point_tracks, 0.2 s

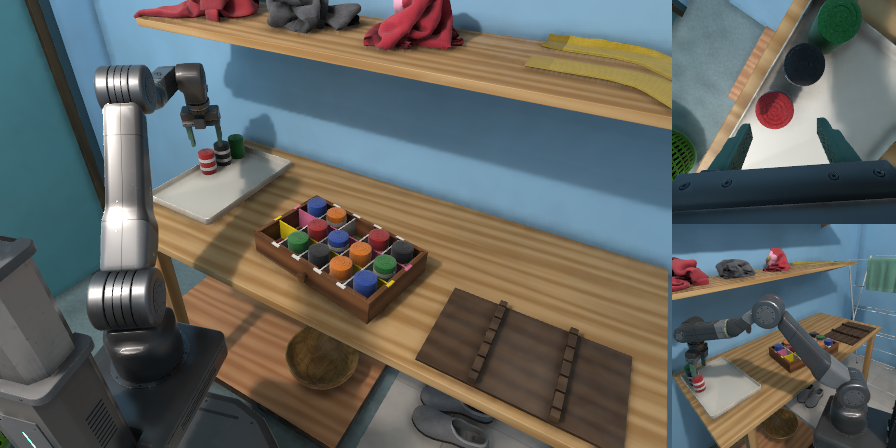R -418 -266 1433, -2 69 72, 99 -6 9, 74. Base. Camera 768, 1 -80 -60
0: (198.3, 108.1, 1.346)
1: (190.9, 141.5, 1.428)
2: (220.5, 140.1, 1.437)
base: (0.000, 0.000, 0.000)

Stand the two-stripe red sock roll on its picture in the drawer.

0: (195.4, 109.1, 1.361)
1: (188.3, 141.8, 1.444)
2: (217.6, 140.5, 1.453)
